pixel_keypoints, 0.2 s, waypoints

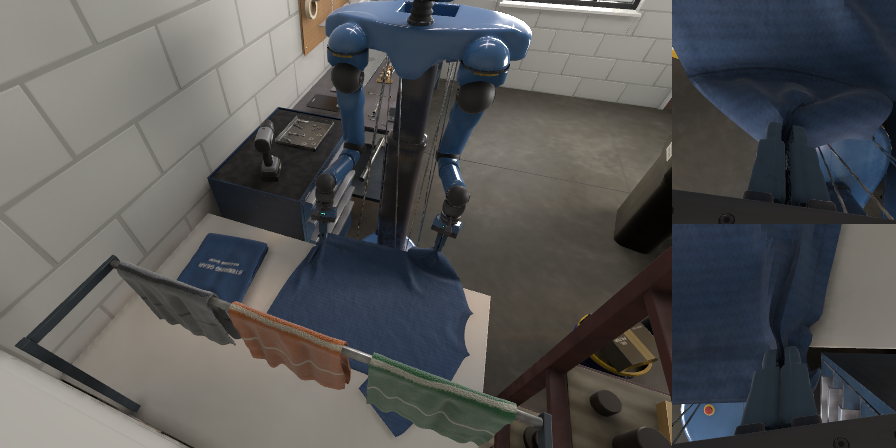R -51 46 1349, -5 90 44, -98 -12 13, 5. L 395 87 1265, -12 82 55, -85 -37 36, 7. Base. Camera 1902, -2 -68 -74

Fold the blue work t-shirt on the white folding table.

R486478481487518488484517486 L611498468596533474606539470 B500500500
